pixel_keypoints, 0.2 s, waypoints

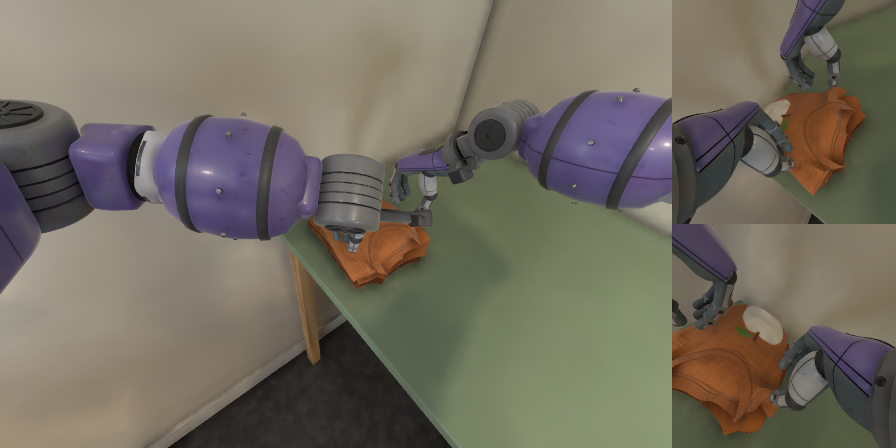R 142 -40 589, 0 69 72, -67 -54 51, 34, tips 15 22 124, 21 72 125, 4 72 125, -12 72 122. L 29 30 521, 0 69 72, 0 72 -69, 7, tips 15 -36 124, 22 -58 125, 4 -58 125, -12 -58 122. Base. Head 6 46. Camera 1294, 0 -70 -72

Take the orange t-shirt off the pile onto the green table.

R573372509574465505551443510t500500500m500500500r500500500 L504429501503524494504502505t500504500i499496500m500496500r500496500 B500500500 E499500
